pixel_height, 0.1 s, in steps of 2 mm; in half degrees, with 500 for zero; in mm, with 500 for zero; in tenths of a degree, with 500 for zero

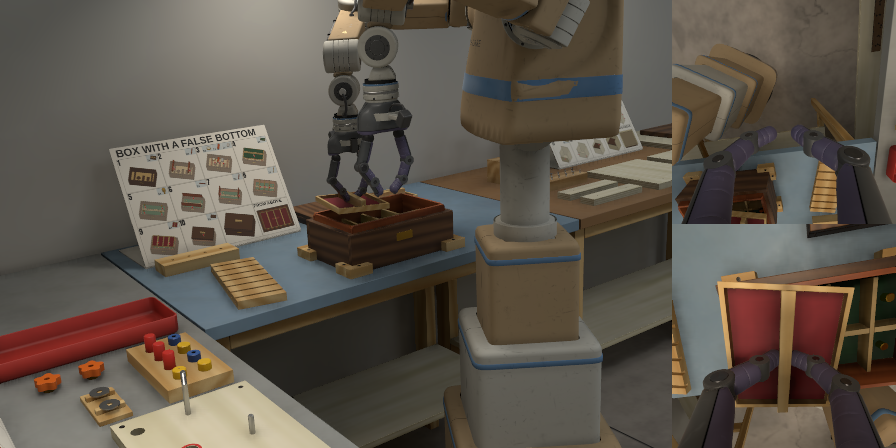R 6 415 1709, 0 100 0, 93 0 38, 5, tips 0 -10 145, 0 11 146. L 66 307 1313, 1 100 0, -89 1 -46, 14, tips 0 15 146, 0 -15 146. Base. Camera 1381, -2 27 96, 100 7 0

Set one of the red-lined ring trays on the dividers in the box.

R354195482500482500495t500526485i500460472 L385185537t500500500i500500500 B500500500
